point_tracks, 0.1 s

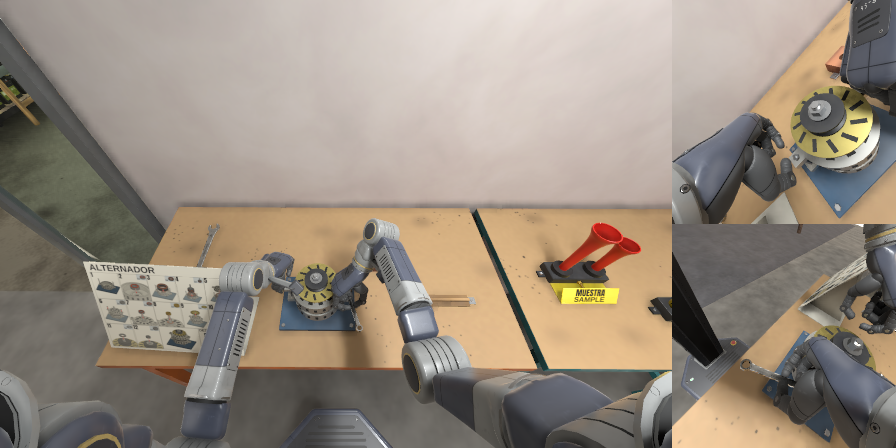R 44 233 740, 20 84 51, -97 25 -3, 1, tips 17 34 107, 19 55 108, 6 45 62, -10 43 56, -22 42 50. L -142 162 763, 0 64 77, -27 74 -62, 8, tips 18 -31 106, 18 -64 108, 6 -44 74, -10 -41 66, -22 -39 60. Base. Head 0 50. Camera 838, 0 -64 -77
0: (342.7, 275.3, 0.679)
1: (354.6, 306.3, 0.741)
2: (347.2, 308.3, 0.740)
3: (0.017, 0.034, 0.107)
4: (0.019, 0.055, 0.108)
5: (0.006, 0.045, 0.062)
6: (-0.010, 0.043, 0.056)
7: (-0.022, 0.042, 0.050)
10: (278.1, 256.9, 0.671)
11: (283.0, 284.2, 0.754)
12: (286.8, 275.7, 0.771)
13: (0.018, -0.031, 0.106)
14: (0.018, -0.064, 0.108)
15: (0.006, -0.044, 0.074)
16: (-0.010, -0.041, 0.066)
17: (-0.022, -0.039, 0.060)
base: (0.000, 0.000, 0.000)
head: (0.001, 0.872)

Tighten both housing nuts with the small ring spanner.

0: (342.7, 275.3, 0.679)
1: (354.3, 306.3, 0.740)
2: (347.4, 308.2, 0.740)
3: (0.018, 0.039, 0.105)
4: (0.019, 0.050, 0.105)
6: (-0.010, 0.044, 0.056)
10: (278.0, 256.9, 0.671)
11: (282.9, 284.2, 0.754)
12: (286.7, 275.7, 0.771)
14: (0.018, -0.063, 0.108)
16: (-0.010, -0.041, 0.065)
17: (-0.021, -0.039, 0.060)
